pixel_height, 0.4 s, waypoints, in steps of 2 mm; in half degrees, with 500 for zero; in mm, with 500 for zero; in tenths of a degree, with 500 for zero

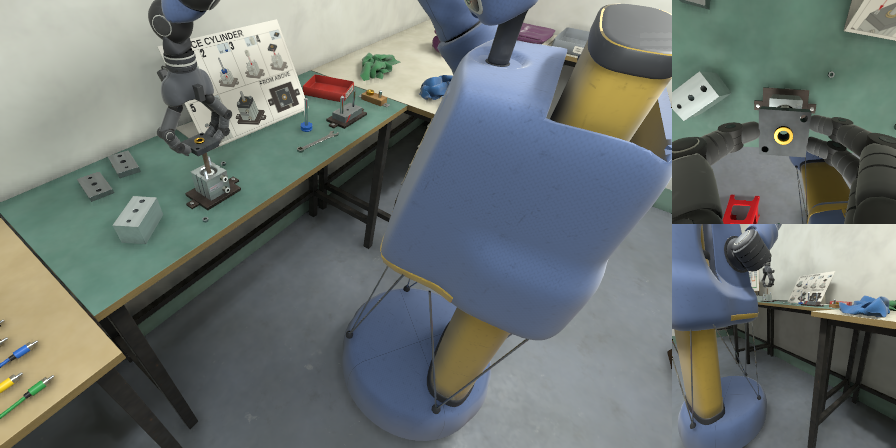R -303 471 753, -1 100 0, 62 1 79, 55, tips 0 -40 167, 15 38 166, -15 38 166. Base. Camera 1420, 3 69 72, 100 -4 0

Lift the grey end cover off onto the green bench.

R178138470500500500485t500509498i500493498m500493498 B500500500
